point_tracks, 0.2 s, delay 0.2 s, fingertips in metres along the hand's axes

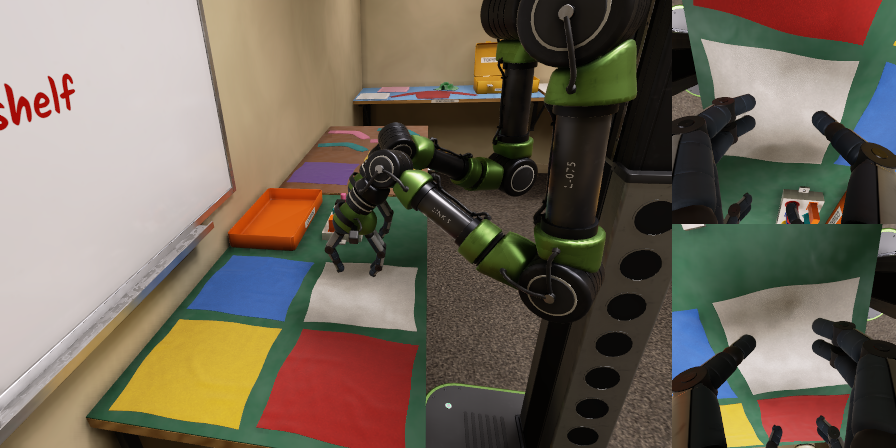R 80 14 1032, 6 89 46, 96 7 -26, 55, tips 0 -37 146, 12 35 147, -12 35 147. L 45 92 888, 6 89 46, -99 -2 17, 55, tips 0 37 145, 12 -35 147, -12 -36 147. Base. Camera 614, -6 -89 -46
0: (365.6, 184.7, 0.977)
1: (352.3, 227.6, 1.042)
2: (381.4, 229.8, 1.023)
3 thumb: (0.000, -0.037, 0.146)
4 index: (0.012, 0.035, 0.147)
5 middle: (-0.012, 0.035, 0.147)
10: (353.7, 216.1, 0.833)
11: (338.8, 264.8, 0.894)
12: (373.1, 266.0, 0.881)
13 thumb: (0.000, 0.037, 0.145)
14 index: (0.012, -0.035, 0.147)
15 middle: (-0.012, -0.036, 0.147)
base: (0.000, 0.000, 0.000)

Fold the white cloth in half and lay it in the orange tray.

0: (366.0, 201.1, 0.997)
1: (352.8, 242.2, 1.062)
2: (381.5, 244.7, 1.043)
3 thumb: (0.000, -0.036, 0.146)
10: (354.3, 234.8, 0.853)
11: (339.6, 281.1, 0.914)
12: (373.4, 282.6, 0.901)
14 index: (0.012, -0.036, 0.147)
